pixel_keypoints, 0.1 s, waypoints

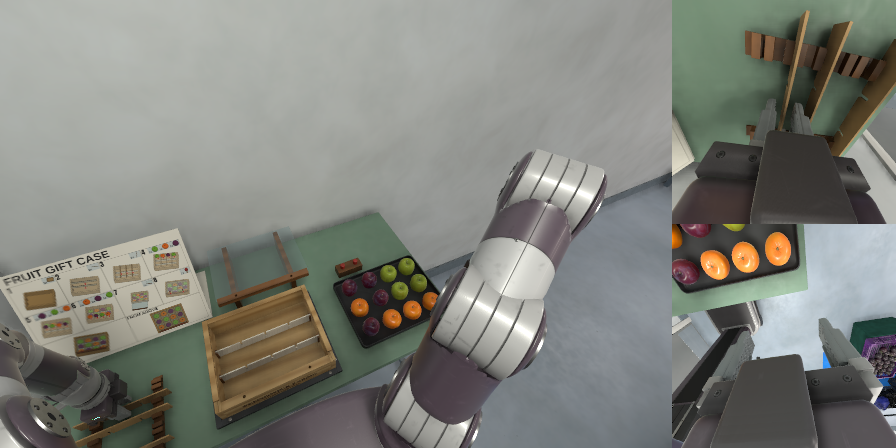R 338 188 762, 0 69 72, 92 -29 28, 94. L -528 455 748, 0 70 72, 40 66 -64, 24. Base. Camera 889, 0 -69 -72

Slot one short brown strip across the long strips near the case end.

R649568500614622500649598500 L261753504288787505289759504
